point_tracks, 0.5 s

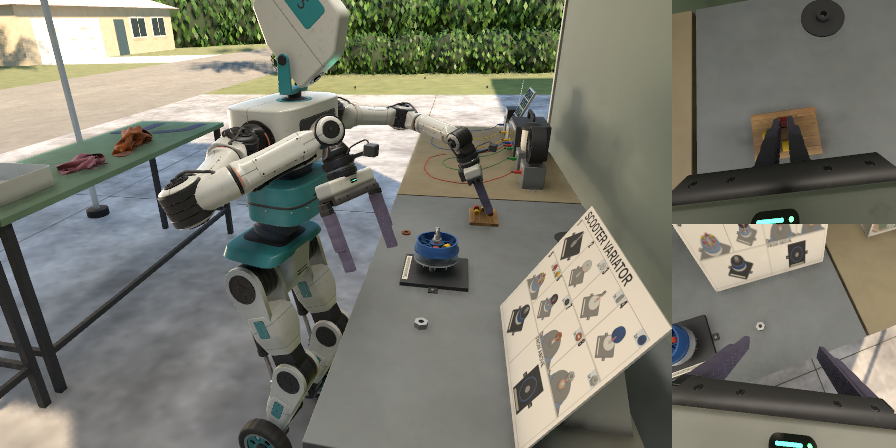R 71 59 951, 35 93 10, -67 32 -67, 126. L 507 -50 1551, 44 86 26, -24 39 -89, 13. Base. Camera 625, -3 -92 -40
0: (349.8, 196.9, 0.939)
1: (391.1, 239.9, 0.999)
2: (346.5, 265.8, 0.902)
10: (474.5, 175.9, 1.519)
11: (487.7, 209.8, 1.536)
12: (487.2, 206.2, 1.565)
base: (0.000, 0.000, 0.000)

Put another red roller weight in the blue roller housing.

10: (475.8, 160.2, 1.476)
11: (487.3, 195.1, 1.501)
12: (486.6, 193.2, 1.519)
